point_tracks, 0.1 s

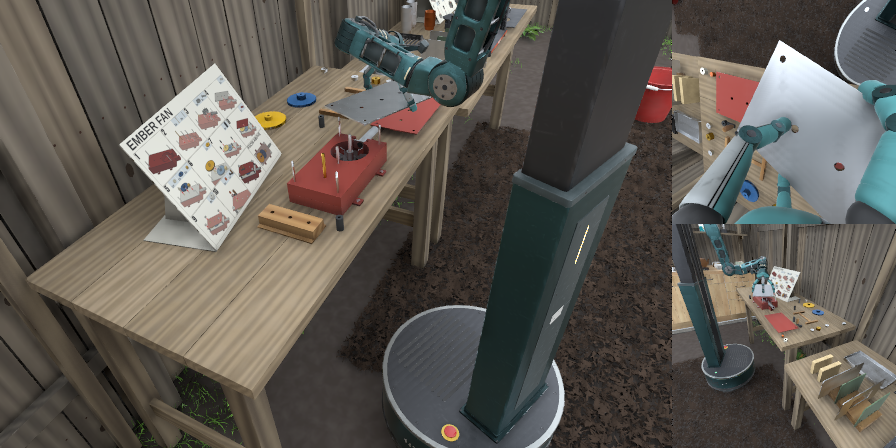R 175 -361 1259, 41 48 78, -65 75 -12, 106, tips 0 1 152, 80 46 143, -78 45 144. Base. Camera 1543, -6 -77 -64
0: (386.5, 51.4, 1.166)
1: (416.2, 69.1, 1.267)
2: (386.1, 103.1, 1.251)
3: (0.000, 0.001, 0.152)
4: (0.080, 0.046, 0.143)
5: (-0.078, 0.045, 0.144)
base: (0.000, 0.000, 0.000)

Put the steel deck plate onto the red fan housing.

0: (387.2, 49.3, 1.163)
1: (414.5, 70.4, 1.264)
2: (387.5, 99.7, 1.248)
3: (0.000, 0.004, 0.151)
4: (0.006, 0.004, 0.098)
5: (-0.007, 0.004, 0.098)
base: (0.000, 0.000, 0.016)
